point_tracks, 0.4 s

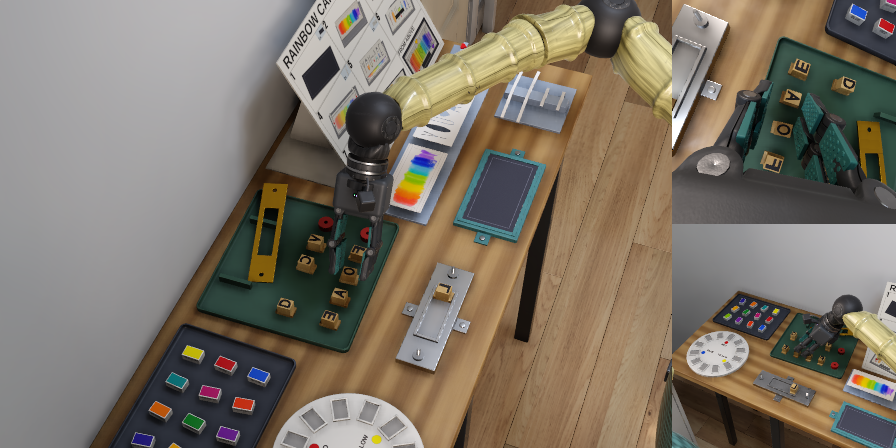R 26 60 1766, -14 94 32, -95 -21 21, 36. Camera 1472, -3 -64 -77
0: (362.4, 188.9, 1.728)
1: (368.5, 264.9, 1.760)
2: (334.4, 257.1, 1.772)

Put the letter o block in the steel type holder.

0: (357.1, 187.7, 1.729)
1: (363.0, 263.4, 1.763)
2: (329.0, 255.6, 1.774)
